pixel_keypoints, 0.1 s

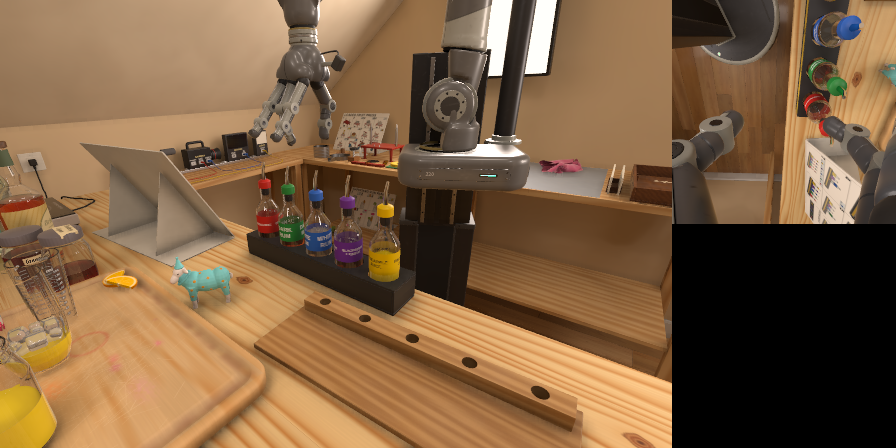R -64 -208 749, 2 93 37, -64 29 -71, 83, tips 0 -54 176, 30 118 163, 0 52 178, -30 124 158. Base. Camera 373, -3 -93 -37

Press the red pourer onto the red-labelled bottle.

R473275502492357505460365500t500500500i500505496m500501500r500501499 B500500500
